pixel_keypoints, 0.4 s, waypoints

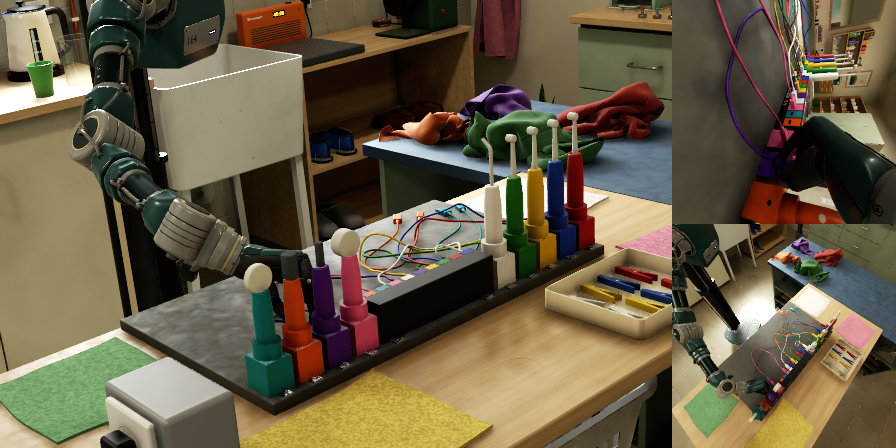R -38 142 1521, 51 82 -26, 79 -32 52, 1, tips 11 32 124, 17 52 124, 6 45 62, -10 43 56, -22 42 50. Base. Camera 710, -8 -94 -34

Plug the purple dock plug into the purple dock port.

R435545504471648501479642499t510539481i506471483m500500500r500500500l500500500
